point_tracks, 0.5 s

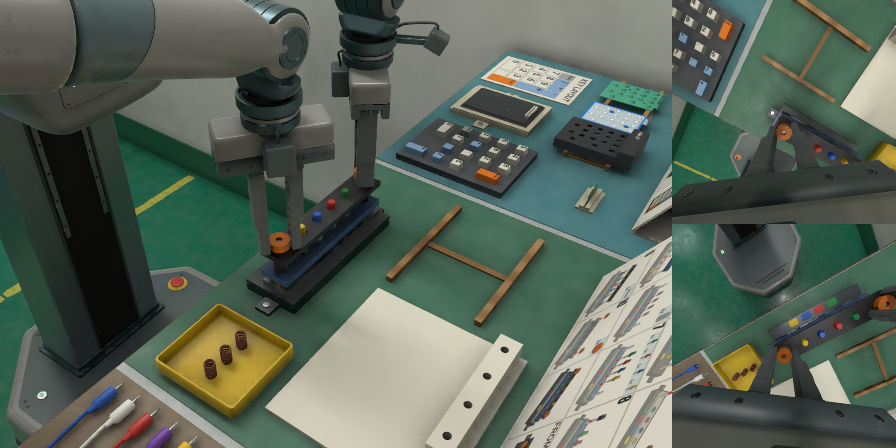R -70 18 810, 0 78 63, 96 -18 23, 26. L 39 -75 926, 0 78 63, 4 63 -78, 26. Base. Camera 622, 0 -77 -63
0: (272.4, 155.6, 0.734)
1: (259.5, 241.6, 0.804)
2: (296.5, 234.4, 0.815)
10: (365.5, 92.1, 0.850)
11: (364.3, 179.0, 0.908)
12: (361.9, 160.2, 0.944)
base: (0.000, 0.000, 0.000)

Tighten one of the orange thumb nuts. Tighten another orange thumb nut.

0: (272.5, 156.1, 0.735)
1: (270.7, 236.3, 0.813)
2: (285.4, 240.4, 0.808)
10: (365.9, 91.8, 0.850)
11: (356.3, 170.4, 0.923)
12: (369.7, 167.8, 0.928)
